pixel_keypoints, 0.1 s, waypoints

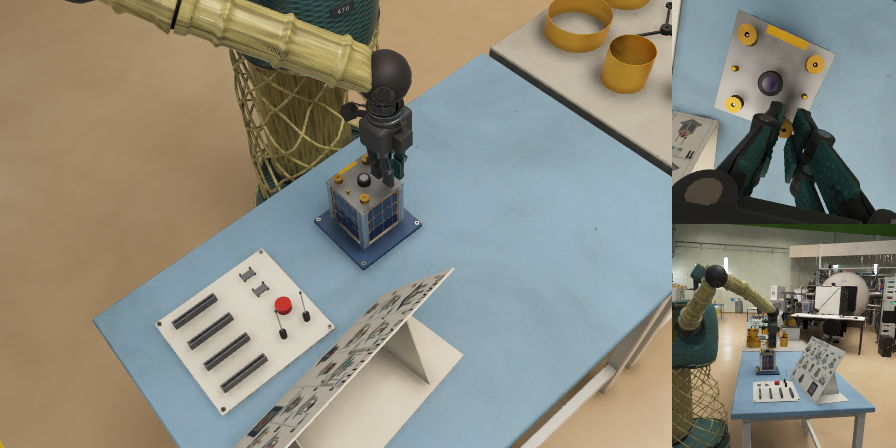R 95 -100 1266, 8 56 82, 71 -61 35, 13. Base. Camera 2056, -8 -57 -82

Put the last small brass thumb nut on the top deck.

R548352500546423502554413498 B500500500
